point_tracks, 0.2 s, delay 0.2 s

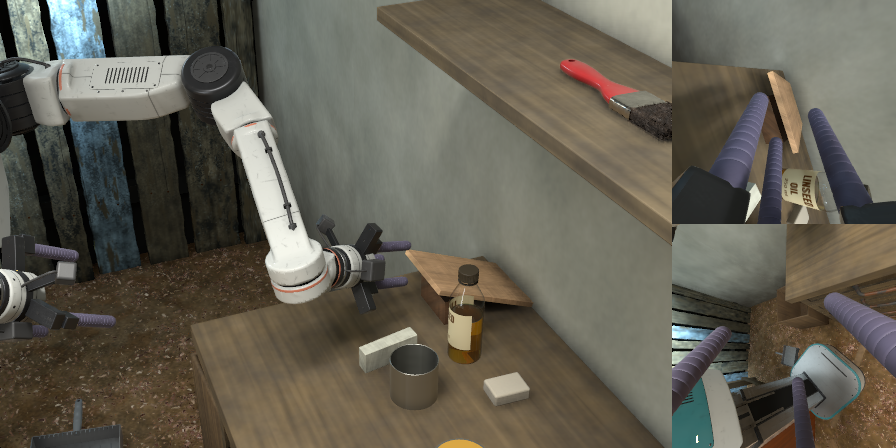R -366 110 1258, 39 14 91, 84 35 -41, 116. L 100 65 1534, 64 -2 76, 45 -80 -40, 54. Camera 964, -3 -86 -51
0: (10.2, 296.2, 1.149)
1: (37.6, 283.4, 1.286)
2: (108.0, 321.2, 1.230)
10: (349.4, 265.1, 1.443)
11: (404.5, 244.0, 1.519)
12: (383.9, 278.0, 1.549)

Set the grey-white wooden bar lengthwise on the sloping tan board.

0: (10.7, 296.2, 1.149)
1: (38.1, 283.3, 1.286)
2: (108.4, 321.1, 1.230)
10: (334.8, 262.7, 1.401)
11: (397.9, 254.5, 1.472)
12: (368.6, 281.1, 1.507)
